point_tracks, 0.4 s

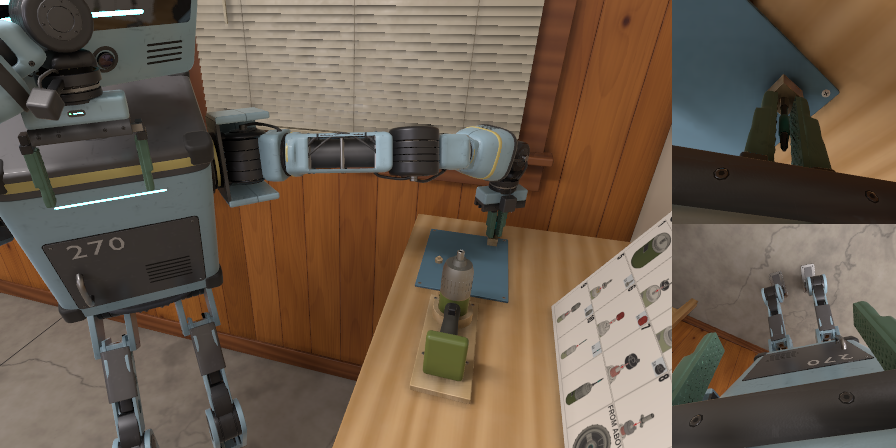R -314 -47 601, 1 88 48, -92 20 -35, 110. L 402 19 1143, 1 88 48, 98 -11 17, 13. Base. Camera 615, -1 -88 -48
0: (73.5, 96.6, 0.544)
1: (151.1, 179.3, 0.624)
2: (44.1, 196.4, 0.579)
10: (501.2, 187.4, 1.085)
11: (499.2, 229.9, 1.146)
12: (487.4, 231.4, 1.140)
base: (0.000, 0.000, 0.000)

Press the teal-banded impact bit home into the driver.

0: (73.5, 96.7, 0.544)
1: (151.1, 179.4, 0.624)
2: (44.1, 196.4, 0.579)
10: (501.4, 186.0, 1.083)
11: (497.2, 229.0, 1.142)
12: (489.9, 229.8, 1.139)
